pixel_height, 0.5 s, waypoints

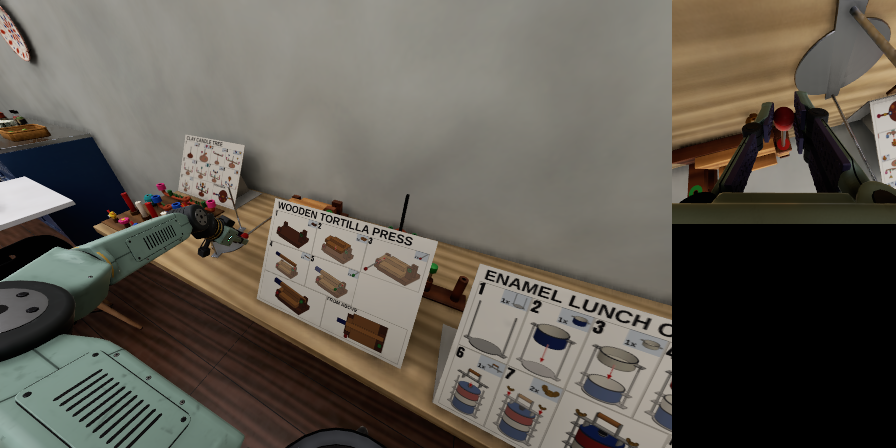R -336 498 609, 11 76 64, -86 -26 45, 22. Base. Camera 563, 0 58 81, 100 0 0

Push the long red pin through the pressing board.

R261223059501500500478 B500500500
